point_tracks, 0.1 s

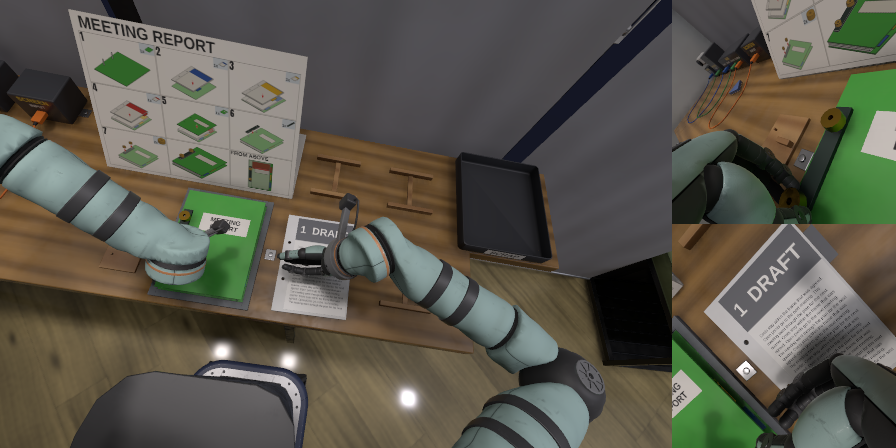R -88 64 590, -97 -2 26, 22 45 87, 15, tips 13 26 104, 18 53 105, 3 53 105. L -319 52 637, -12 41 91, 85 52 -12, 13, tips 14 -28 104, 18 -53 105, 3 -54 105. Base. Camera 679, 12 -41 -90
0: (351.1, 261.9, 0.559)
1: (282.4, 254.9, 0.575)
2: (289.2, 261.8, 0.605)
3: (0.013, 0.026, 0.104)
4: (0.018, 0.053, 0.105)
5: (0.003, 0.053, 0.105)
10: (146.3, 225.3, 0.528)
11: (177.7, 254.6, 0.635)
12: (164.3, 245.5, 0.639)
13: (0.014, -0.028, 0.104)
14: (0.018, -0.053, 0.105)
15: (0.003, -0.054, 0.105)
base: (0.000, 0.000, 0.000)

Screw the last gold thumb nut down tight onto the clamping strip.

0: (350.8, 262.0, 0.559)
1: (282.0, 255.0, 0.574)
2: (288.9, 262.0, 0.605)
3: (0.013, 0.025, 0.104)
4: (0.019, 0.053, 0.105)
10: (144.8, 226.5, 0.526)
11: (171.9, 255.6, 0.632)
12: (167.7, 247.2, 0.638)
13: (0.011, -0.044, 0.097)
14: (0.017, -0.042, 0.101)
15: (0.004, -0.048, 0.103)
